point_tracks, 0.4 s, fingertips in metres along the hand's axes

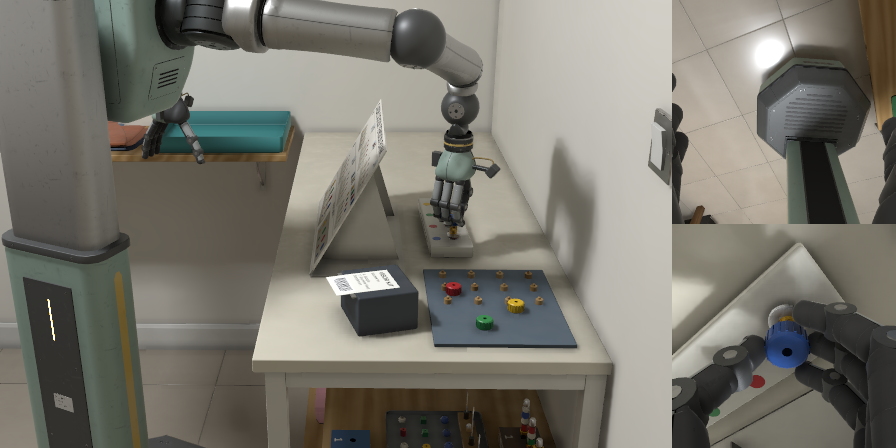R 251 -18 1768, 1 93 37, -58 30 -75, 24, tips 0 -20 144, 23 15 145, 0 22 147, -23 14 145. L -402 -174 2090, 1 93 37, 90 16 -41, 126, tips 0 76 145, 23 -74 147, 0 -74 147, -23 -74 147. Base. Camera 721, -1 -93 -37
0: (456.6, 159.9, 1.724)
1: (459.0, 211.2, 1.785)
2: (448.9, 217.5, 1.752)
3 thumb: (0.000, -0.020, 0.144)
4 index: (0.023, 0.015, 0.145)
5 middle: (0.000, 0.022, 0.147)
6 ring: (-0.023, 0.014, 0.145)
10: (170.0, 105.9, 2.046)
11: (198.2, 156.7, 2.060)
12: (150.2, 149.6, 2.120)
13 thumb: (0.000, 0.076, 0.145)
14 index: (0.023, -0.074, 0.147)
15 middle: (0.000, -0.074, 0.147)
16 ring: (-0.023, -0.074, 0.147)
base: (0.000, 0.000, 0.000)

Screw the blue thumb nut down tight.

0: (456.6, 160.2, 1.724)
1: (460.9, 214.6, 1.768)
2: (446.7, 214.6, 1.769)
3 thumb: (0.000, -0.013, 0.142)
5 middle: (0.000, 0.013, 0.145)
10: (169.9, 105.9, 2.046)
11: (198.1, 156.7, 2.060)
12: (150.1, 149.6, 2.120)
